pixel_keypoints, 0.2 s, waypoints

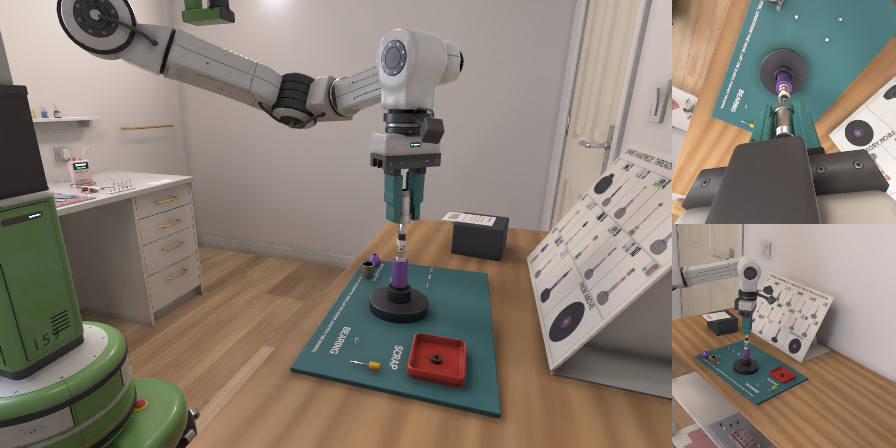R 106 -18 610, 1 96 29, 93 -12 36, 25. Base. Camera 340, 0 -96 -29

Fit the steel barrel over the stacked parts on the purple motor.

R568387509559501516569499502 B500500500
